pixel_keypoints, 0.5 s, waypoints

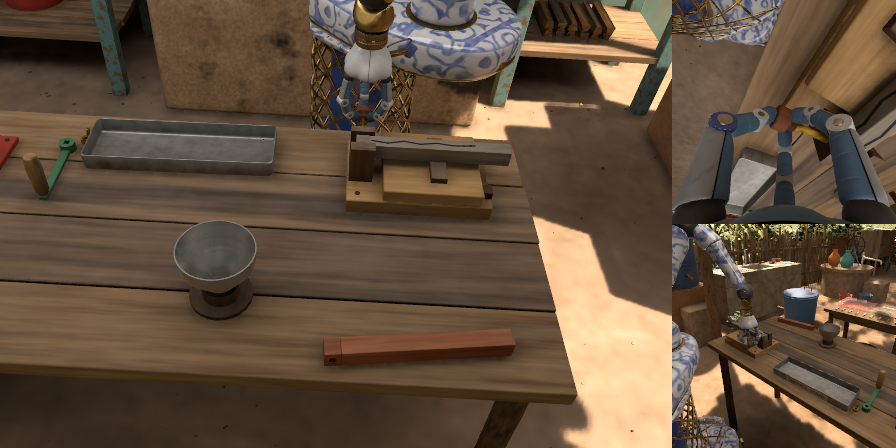R 53 -216 1196, -5 70 71, -4 71 -71, 17, tips 0 -17 144, 13 10 144, -14 9 144. Base. Camera 1543, 5 -70 -71

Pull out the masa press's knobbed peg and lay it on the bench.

R532243510526313514526337506t500533476i462475460m538475461
